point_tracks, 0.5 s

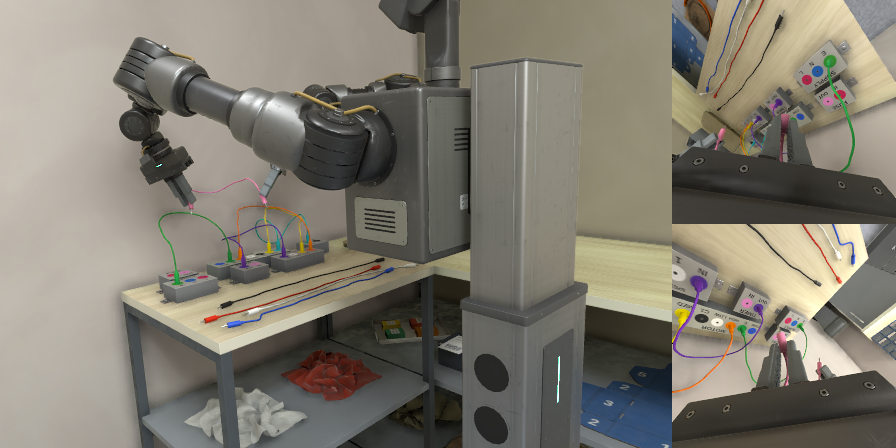R -188 -84 1312, -45 88 -14, 9 -11 -99, 10. L -362 -59 1220, 42 83 38, -90 30 33, 10. Base. Camera 380, -5 -98 -18
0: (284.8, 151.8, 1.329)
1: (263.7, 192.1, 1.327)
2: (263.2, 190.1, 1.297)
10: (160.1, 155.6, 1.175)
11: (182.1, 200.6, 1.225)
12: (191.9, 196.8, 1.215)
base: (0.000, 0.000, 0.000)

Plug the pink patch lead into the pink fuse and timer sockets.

0: (282.9, 174.3, 1.344)
1: (255.3, 209.0, 1.352)
2: (254.6, 209.0, 1.332)
10: (154.9, 181.2, 1.193)
11: (173.9, 216.9, 1.277)
12: (181.2, 215.7, 1.274)
